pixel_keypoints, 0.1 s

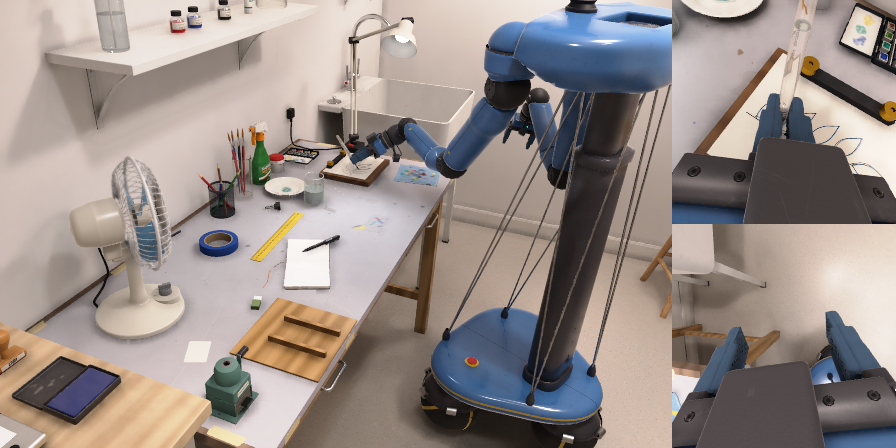R 696 -316 2252, -9 58 81, 96 26 -8, 80. L 66 -239 2141, -85 46 26, 1 -49 87, 10. Base. Camera 1660, 2 -87 -48

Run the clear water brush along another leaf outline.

R689343500 L541379495513401493513405498 B500500500
